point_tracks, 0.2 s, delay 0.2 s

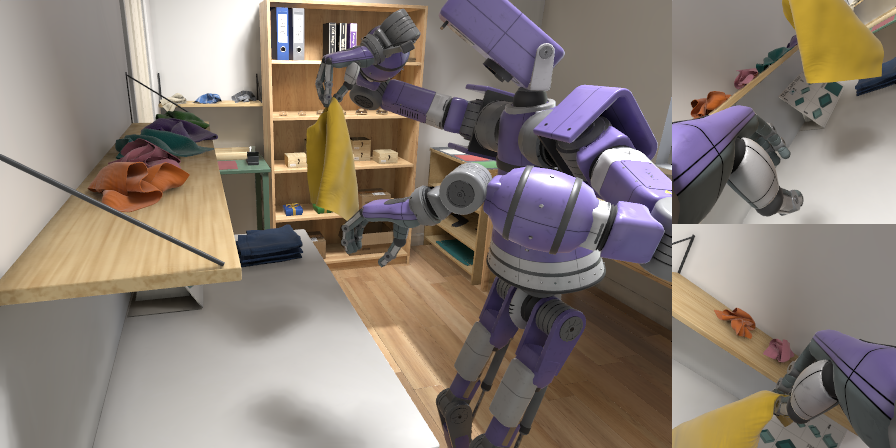R -17 -267 1041, -35 91 23, -90 -25 -36, 0, tips 14 36 125, 21 49 125, 3 45 125, -13 47 122. L 62 50 868, -31 83 47, 81 49 -33, 40, tips 15 -19 124, 21 -74 125, 4 -74 125, -13 -75 121. Base. Camera 1460, 2 -94 -33
0: (346.6, 45.7, 1.014)
1: (331.3, 102.0, 1.045)
2: (323.0, 98.9, 1.038)
3: (0.014, 0.036, 0.125)
4: (0.021, 0.049, 0.125)
5: (0.003, 0.045, 0.125)
6: (-0.013, 0.047, 0.122)
10: (393.4, 194.3, 0.811)
11: (383.1, 259.4, 0.858)
12: (355.4, 242.4, 0.878)
13: (0.015, -0.019, 0.124)
14: (0.021, -0.074, 0.125)
15: (0.004, -0.074, 0.125)
16: (-0.013, -0.075, 0.121)
base: (0.000, 0.000, 0.000)

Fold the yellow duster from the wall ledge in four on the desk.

0: (346.6, 45.6, 1.014)
1: (331.3, 102.0, 1.045)
2: (323.0, 98.8, 1.038)
3: (0.020, 0.073, 0.106)
4: (0.019, 0.028, 0.115)
5: (0.006, 0.036, 0.120)
10: (393.4, 194.3, 0.811)
11: (383.0, 259.3, 0.858)
12: (355.5, 242.3, 0.877)
14: (0.021, -0.075, 0.125)
15: (0.004, -0.075, 0.126)
